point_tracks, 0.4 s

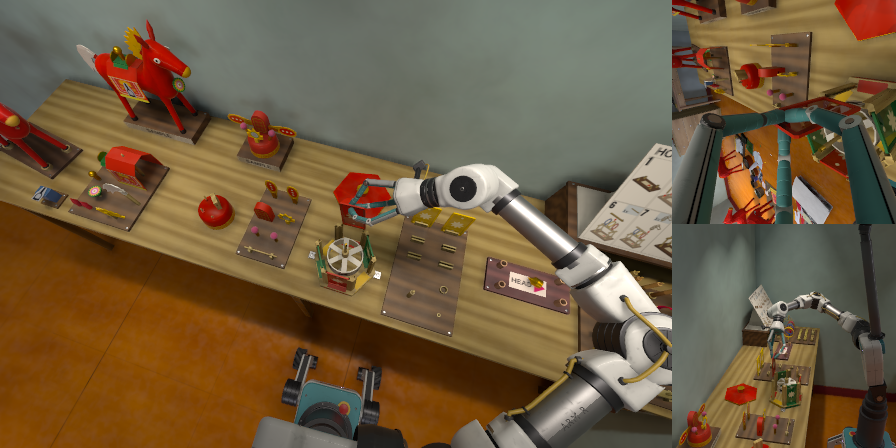R 44 -44 762, -70 9 71, 42 85 31, 0, tips 0 -4 199, 4 3 199, -8 5 199. Base. Camera 934, -1 -41 -91
0: (392.1, 198.6, 0.677)
1: (350.9, 201.9, 0.759)
2: (354.1, 208.8, 0.765)
3: (0.000, -0.004, 0.199)
4: (0.004, 0.003, 0.199)
5: (-0.008, 0.005, 0.199)
base: (0.000, 0.000, 0.000)

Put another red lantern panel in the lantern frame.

0: (388.6, 200.4, 0.689)
1: (347.1, 201.1, 0.769)
2: (353.4, 214.2, 0.781)
3: (0.000, 0.013, 0.191)
4: (-0.017, -0.009, 0.188)
5: (0.014, -0.008, 0.189)
